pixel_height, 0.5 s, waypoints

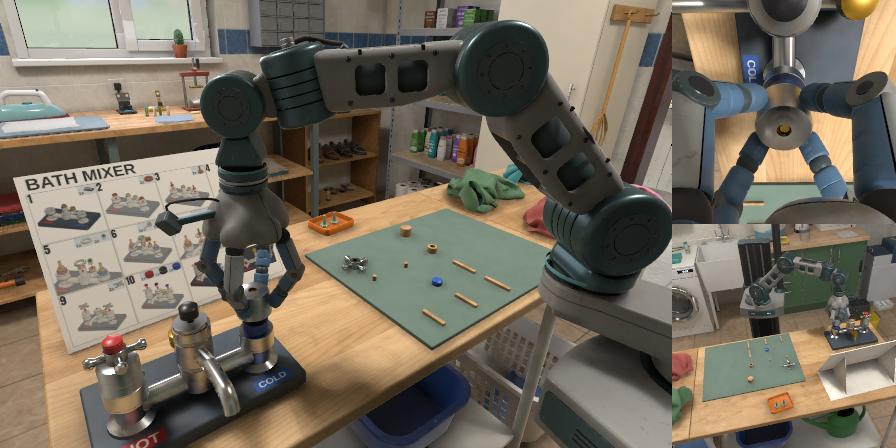R -112 329 484, 0 100 0, 15 0 99, 43, tips 0 -31 156, 31 0 157, 0 31 157, -31 0 157. Base. Camera 478, 1 41 91, 100 -2 0

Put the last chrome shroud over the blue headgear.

R252300137500500501485t500510496i482500492m500481492r518500492 B500500501
